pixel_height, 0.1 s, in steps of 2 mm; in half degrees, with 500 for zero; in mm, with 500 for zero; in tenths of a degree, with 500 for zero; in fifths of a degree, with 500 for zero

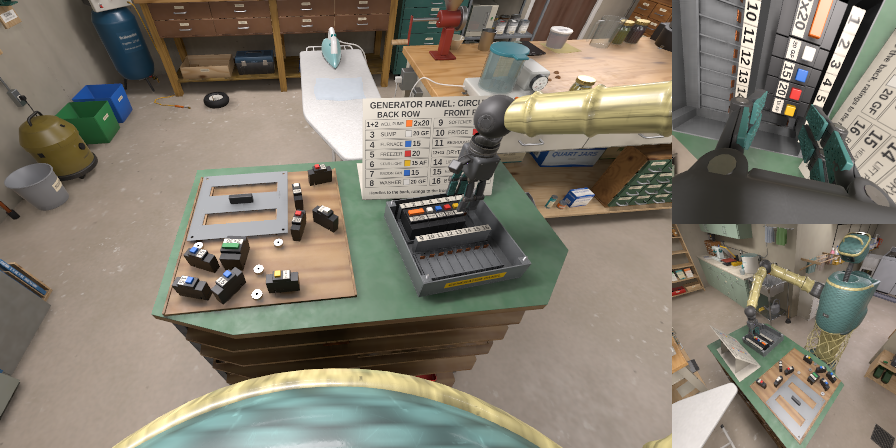R 337 562 603, -1 100 0, -19 0 98, 54. Base. Head -1 48. Camera 1564, 0 74 67, 100 0 0

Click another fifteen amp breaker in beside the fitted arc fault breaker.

R451197506499505500500 B500500500
